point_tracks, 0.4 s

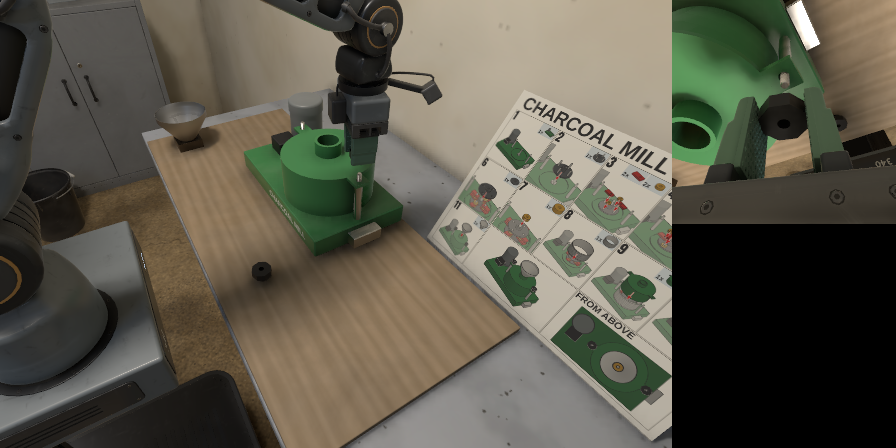R 38 -118 611, 0 74 67, 22 66 -72, 31. Base. Camera 521, 1 -74 -67
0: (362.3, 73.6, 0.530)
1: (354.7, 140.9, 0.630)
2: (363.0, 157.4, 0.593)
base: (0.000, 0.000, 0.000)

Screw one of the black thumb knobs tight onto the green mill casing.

0: (362.7, 78.5, 0.534)
1: (357.5, 149.5, 0.622)
2: (360.7, 156.0, 0.608)
